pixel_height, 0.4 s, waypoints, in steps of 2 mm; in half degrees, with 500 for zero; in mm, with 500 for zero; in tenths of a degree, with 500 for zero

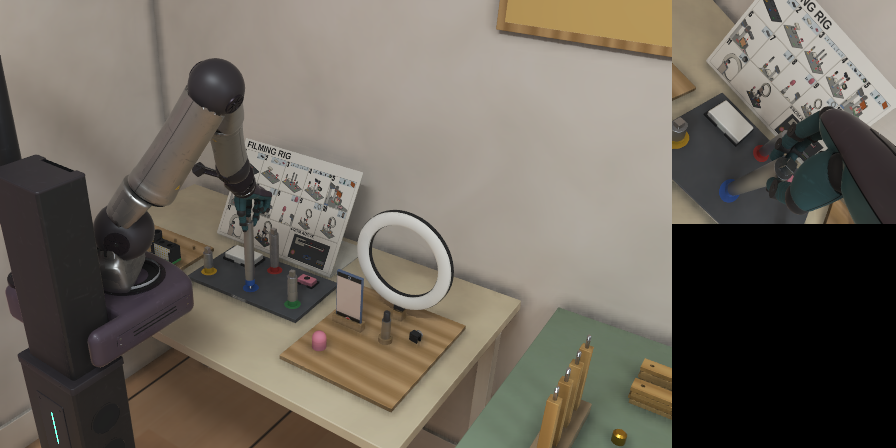R -203 833 1550, -3 100 2, 30 -1 95, 17, tips 15 28 124, 24 59 126, 6 61 125, -10 43 56, -22 41 51. Base. Camera 1781, 1 47 88, 100 -2 0

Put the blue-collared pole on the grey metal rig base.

R248224471500500500485t503519494i497487495m500492497r500500500l501499501 B500500500
